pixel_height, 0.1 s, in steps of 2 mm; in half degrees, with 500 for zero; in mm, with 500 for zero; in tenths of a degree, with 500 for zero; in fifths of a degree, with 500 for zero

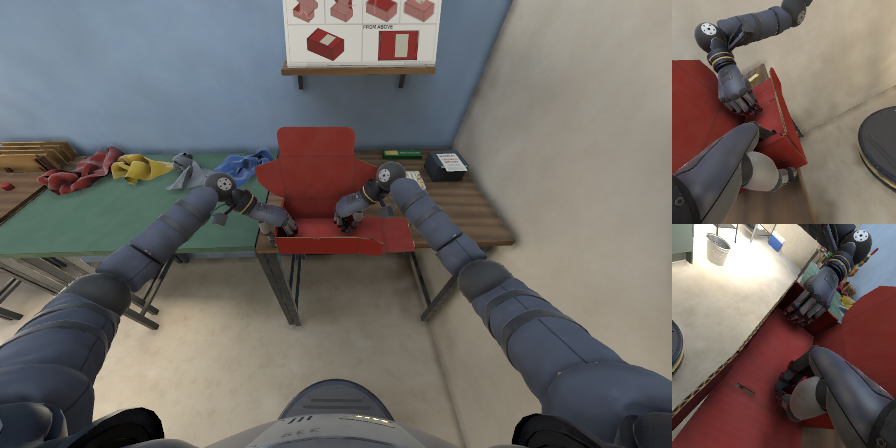R 36 540 459, 1 100 2, -100 1 2, 0, tips 13 40 122, 20 51 123, 4 51 124, -12 49 121, -27 51 109. L -165 537 406, 9 99 -14, -99 8 -9, 18, tips 17 -37 125, 21 -69 125, 4 -72 125, -13 -69 121, -29 -83 110. Base. Head 1 49. Camera 1426, 0 75 66, 100 0 0

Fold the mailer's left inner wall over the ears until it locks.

R346231436498500500500t503508497i500498499m500498500r500500500l500500500 L281246434492499500519t498518499i500496500m500499500r500496500l501505500 B500500500 E499500
